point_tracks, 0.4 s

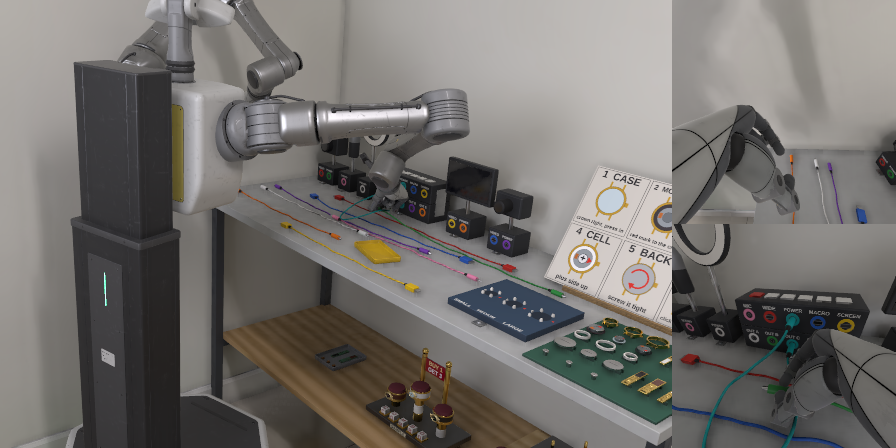R 123 -43 2096, -41 61 68, 78 -16 61, 0, tips 17 37 123, 19 59 124, 7 48 70, -11 45 62. L -206 -287 2057, 28 64 72, 82 23 -52, 17, tips 16 -27 122, 18 -74 123, 7 -47 80, -11 -44 71. Base. Camera 655, 6 -95 -32
0: (397.0, 181.4, 2.015)
1: (374.9, 208.6, 2.090)
2: (380.0, 207.6, 2.103)
3: (0.017, 0.037, 0.123)
4: (0.019, 0.059, 0.124)
5: (0.007, 0.048, 0.070)
6: (-0.011, 0.045, 0.062)
10: (246.8, 89.3, 1.971)
11: (267.3, 122.9, 2.048)
12: (257.4, 120.8, 2.067)
13: (0.016, -0.027, 0.122)
14: (0.018, -0.074, 0.123)
15: (0.007, -0.047, 0.080)
16: (-0.011, -0.044, 0.071)
base: (0.000, 0.000, 0.000)

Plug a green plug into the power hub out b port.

0: (399.8, 182.4, 2.007)
1: (377.5, 209.7, 2.082)
2: (382.6, 208.7, 2.095)
3: (0.019, 0.045, 0.121)
4: (0.020, 0.054, 0.122)
5: (0.007, 0.048, 0.069)
10: (246.9, 89.3, 1.971)
11: (267.3, 122.9, 2.048)
12: (257.4, 120.8, 2.067)
15: (0.007, -0.047, 0.079)
